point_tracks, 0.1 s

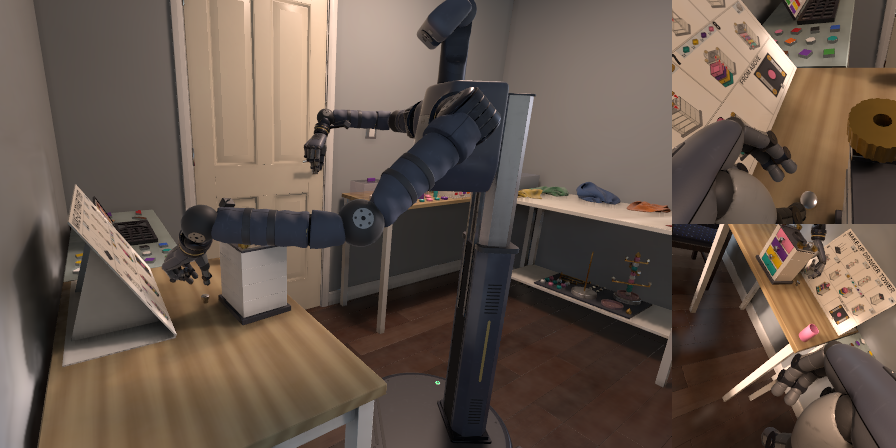R -71 -226 1477, -3 97 26, -34 23 -91, 29, tips 15 25 124, 24 69 125, 6 69 125, -10 40 66, -22 40 59. L -327 130 881, 13 79 60, 92 13 -37, 27, tips 15 -26 124, 24 -68 125, 6 -68 125, -10 -40 66, -21 -39 60. Base. Camera 437, 3 -96 -26
0: (317.9, 135.8, 1.446)
1: (319.6, 166.0, 1.499)
2: (314.8, 167.1, 1.454)
3: (0.015, 0.025, 0.124)
4: (0.024, 0.069, 0.125)
5: (0.006, 0.069, 0.125)
6: (-0.010, 0.040, 0.066)
7: (-0.022, 0.040, 0.059)
10: (178.7, 239.1, 0.809)
11: (205.7, 279.4, 0.873)
12: (190.1, 275.6, 0.890)
13: (0.015, -0.026, 0.124)
14: (0.024, -0.068, 0.125)
15: (0.006, -0.068, 0.125)
16: (-0.010, -0.040, 0.066)
17: (-0.021, -0.039, 0.060)
base: (0.000, 0.000, 0.000)

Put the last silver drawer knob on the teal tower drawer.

0: (317.9, 135.7, 1.446)
1: (319.6, 166.0, 1.499)
2: (314.8, 167.1, 1.454)
7: (-0.021, 0.040, 0.059)
10: (179.0, 239.7, 0.810)
11: (205.9, 279.9, 0.874)
12: (190.4, 276.2, 0.891)
13: (0.015, -0.025, 0.124)
17: (-0.022, -0.039, 0.059)
